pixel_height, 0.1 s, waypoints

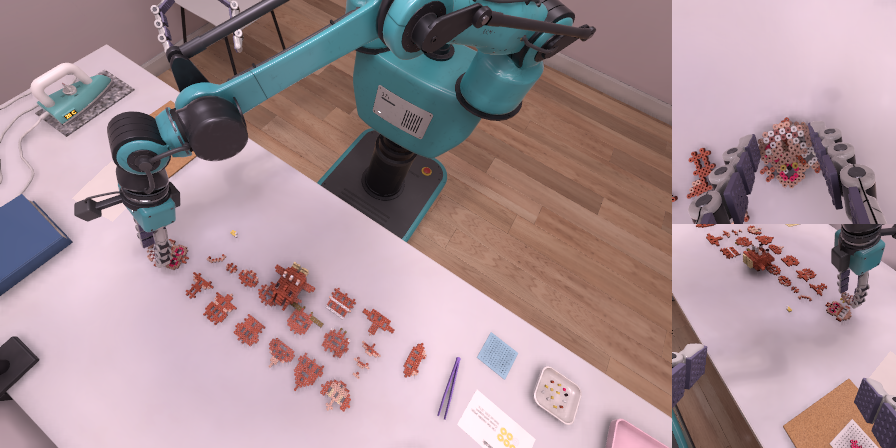R -226 423 555, 16 60 -78, -98 3 -18, 116. L -313 591 205, -27 92 -27, -69 0 72, 44. Camera 651, 7 91 42, 100 -7 0

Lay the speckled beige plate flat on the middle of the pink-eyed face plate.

R205052229500500500500 L162247041500500499495
